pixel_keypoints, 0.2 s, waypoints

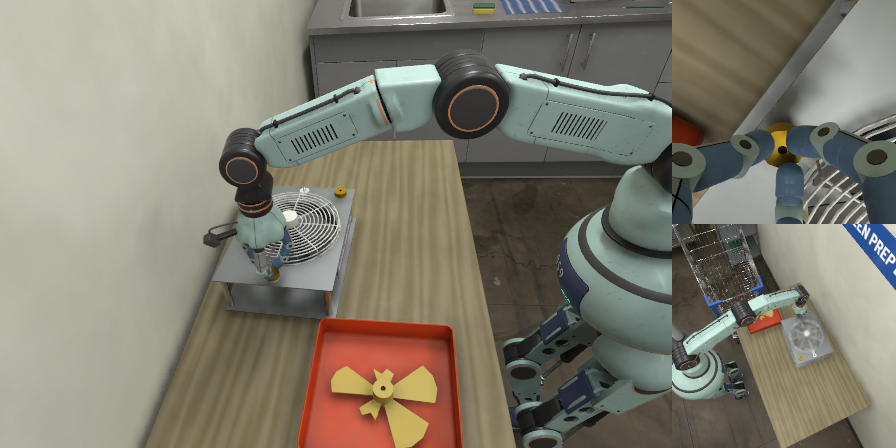R -130 84 875, 6 75 65, 4 -66 75, 14, tips 0 -16 147, 14 3 146, -10 10 145. Base. Camera 1563, -7 -75 -65

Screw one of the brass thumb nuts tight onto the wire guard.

R424498506429577506441557505t500501500i499507502m496497502 B500500500
